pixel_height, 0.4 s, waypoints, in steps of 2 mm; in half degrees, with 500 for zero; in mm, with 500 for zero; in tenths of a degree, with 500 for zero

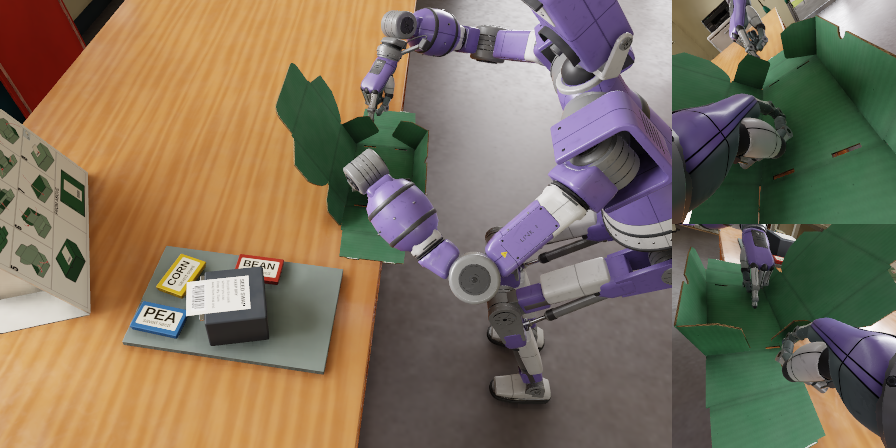R 138 943 1270, 17 97 -18, -71 -1 -70, 0, tips 33 78 95, 29 110 122, 5 40 64, -10 37 59. L 86 983 1003, 0 100 6, 2 6 -100, 0, tips 33 -78 95, 29 -110 121, 5 -40 64, -10 -38 59. Base. Camera 1737, 1 73 68, 100 -2 0

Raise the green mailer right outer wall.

R378110395495493502500t500500500i500500500m500500500r500500501 L364202371493500500500t500500500i497523505m500500500r500500500 B500500500
